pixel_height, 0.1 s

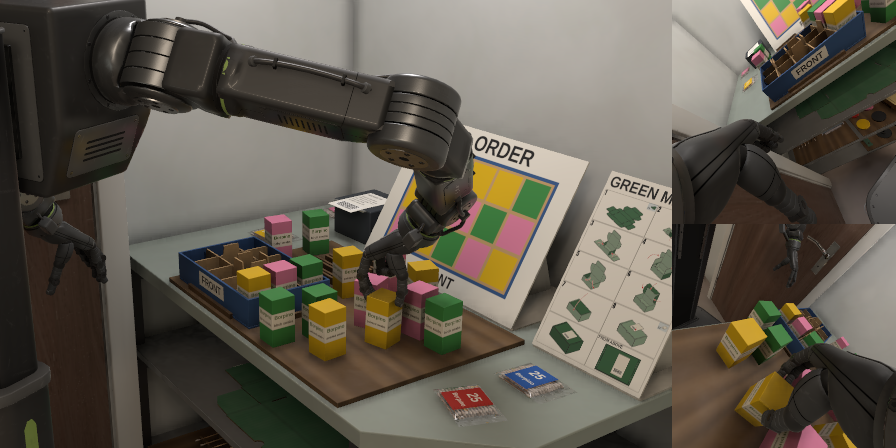R 75 588 1365, 0 100 0, -81 0 59, 40, tips 13 10 105, 20 62 106, 5 63 105, -9 33 56, -18 33 50. L -432 624 1492, -4 100 -7, -68 -8 -73, 81, tips 13 10 103, 18 -89 104, 3 -90 105, -11 -90 102, -24 -88 86. Base. Camera 678, 0 33 94, 100 0 0

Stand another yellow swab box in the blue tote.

R382287102500500500485t500505500i500499499m500498500l500500500 L076282054500500500500 B500500500
